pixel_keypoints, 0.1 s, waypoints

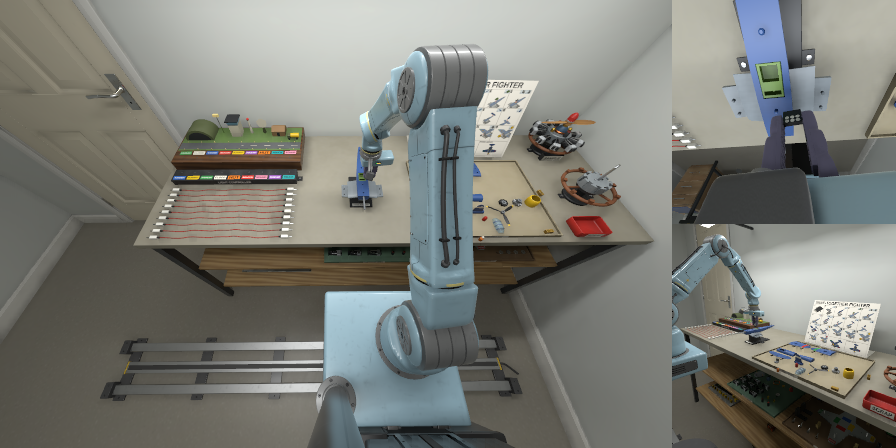R 111 -178 802, 0 53 85, 99 -10 7, 18. Base. Camera 722, 0 -53 -85

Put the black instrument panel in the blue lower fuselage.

R528382514522422514528422511 B500500500
